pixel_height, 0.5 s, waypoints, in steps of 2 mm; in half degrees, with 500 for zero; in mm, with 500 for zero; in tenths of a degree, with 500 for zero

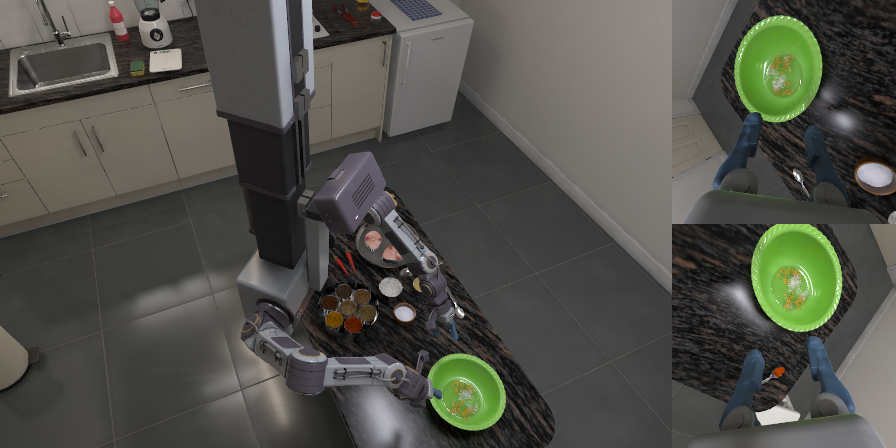R 265 1284 495, 46 87 16, 89 -44 -15, 47. L 343 1282 678, 29 86 -42, -71 49 50, 47. Base. Camera 2305, 1 76 66, 100 -1 0

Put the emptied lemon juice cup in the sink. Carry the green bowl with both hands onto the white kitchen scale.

R426393510 L444332512 B504494495
